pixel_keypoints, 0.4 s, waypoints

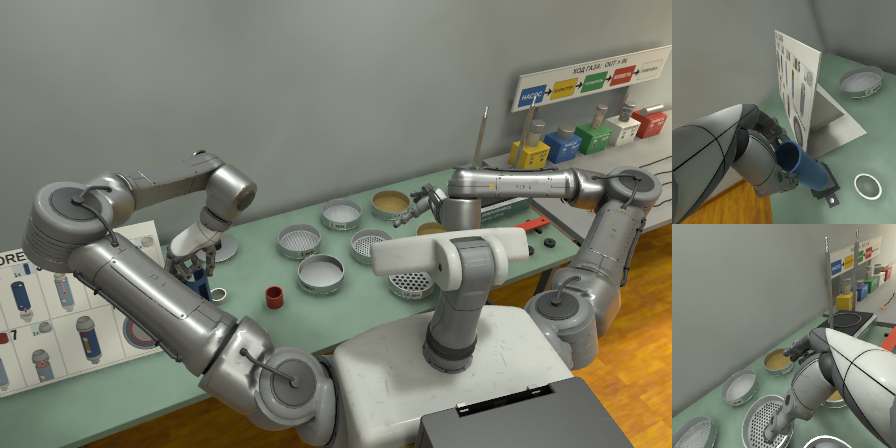R 184 -40 1265, -66 24 71, 51 -54 67, 104, tips 9 -10 133, 25 112 135, 7 113 135, -11 113 131. L -310 111 1069, -1 77 63, 89 -28 36, 43, tips 14 -21 134, 26 -81 136, 6 -80 135, -11 -46 60. Base. Camera 1711, 1 -77 -63

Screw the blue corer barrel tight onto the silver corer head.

R607456500t500500500i500500500m500500500r500500500 L349512500369577484348570515t503465489i498519495m500517495r500500500 B500500500
